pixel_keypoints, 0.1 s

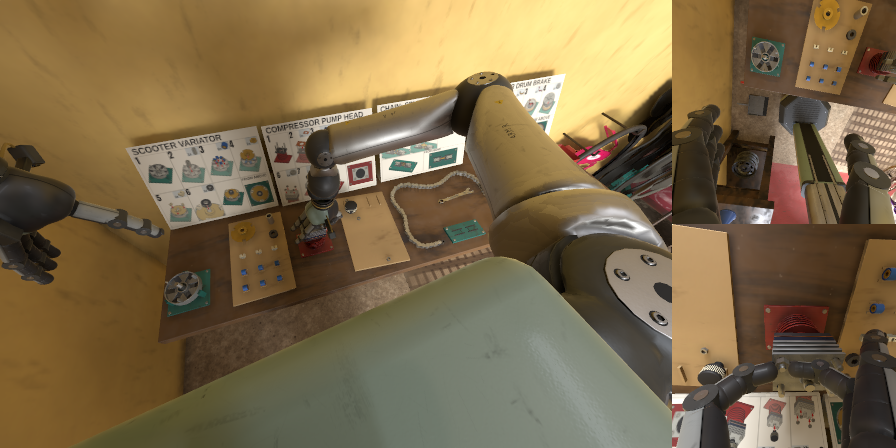R -46 7 720, -8 45 89, -92 31 -23, 9, tips 0 -15 129, 23 88 141, 0 11 131, -23 86 142. L -370 35 356, 0 55 84, 92 -33 21, 126, tips 0 76 145, 23 -74 147, 0 -74 147, -23 -74 147. Base. Head -23 57. Camera 740, 0 -54 -84

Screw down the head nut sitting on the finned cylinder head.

R486473499489496505480508494t500497500i500503497m500504500r500504496 L173458500315509500210557500 B500500500
